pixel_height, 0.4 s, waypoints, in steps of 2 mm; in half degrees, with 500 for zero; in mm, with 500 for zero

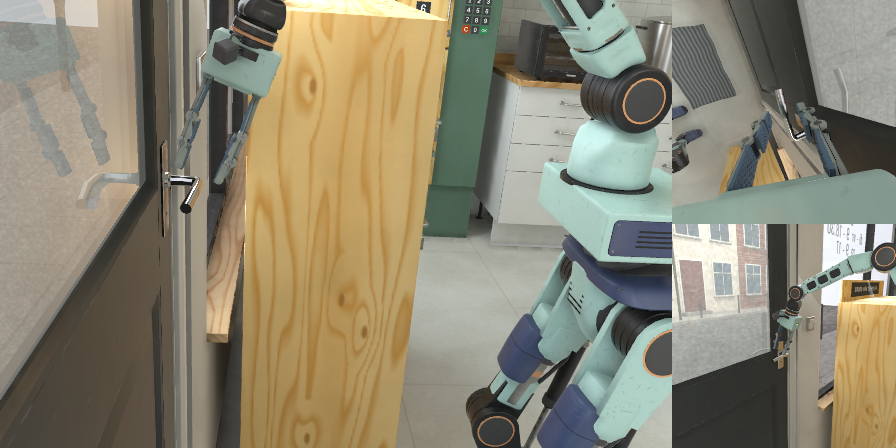R -172 277 941, -34 94 -5, -94 -34 -3, 46. Camera 1355, 3 36 93, 100 -7 0

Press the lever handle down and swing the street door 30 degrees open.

R201165535500500500500
